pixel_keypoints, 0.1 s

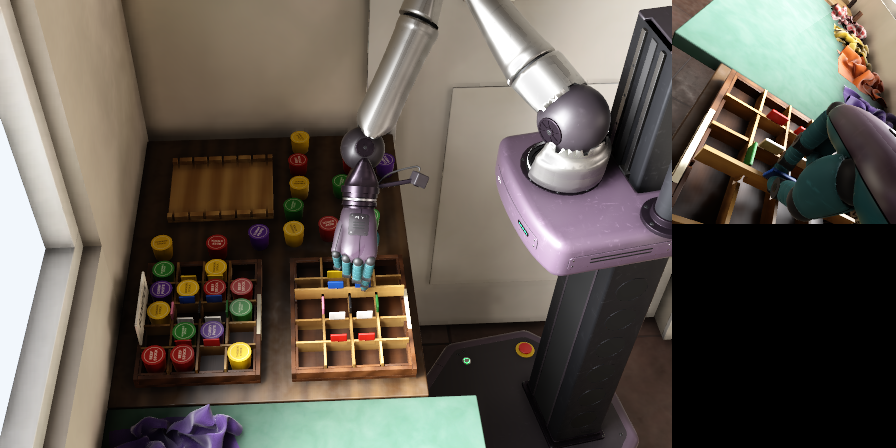R 49 103 1581, -2 78 63, -8 62 -78, 0, tips 16 39 123, 17 52 125, 7 45 63, -10 43 56, -22 42 51. Base. Camera 1287, 0 -69 -72

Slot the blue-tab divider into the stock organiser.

R529512504527585504526596504t505521491i505478489m500500500r500500500l500500500 B500500500
